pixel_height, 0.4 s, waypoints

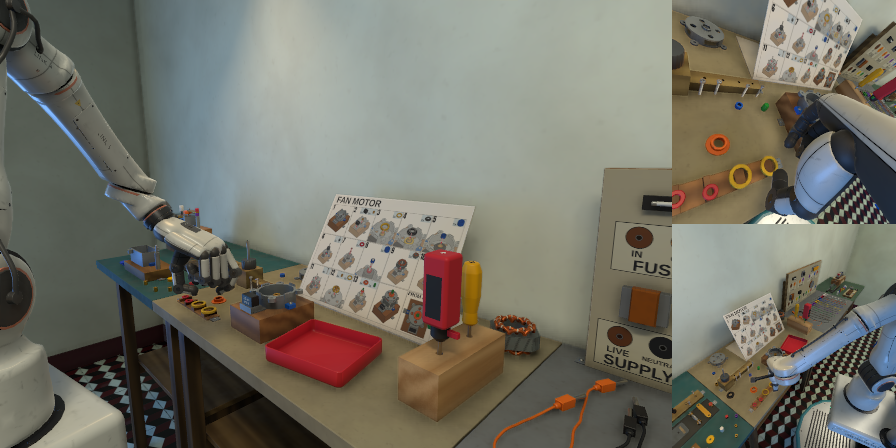R -299 315 871, 3 100 -1, 100 -3 -3, 23, tips 23 35 154, 24 96 157, 9 62 105, -14 57 94, -30 56 84. Base. Camera 366, 0 17 99, 100 1 0

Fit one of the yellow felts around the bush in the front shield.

R207303033500500500498t500501500i499500500m500500500r500500499l500500500 B500500500
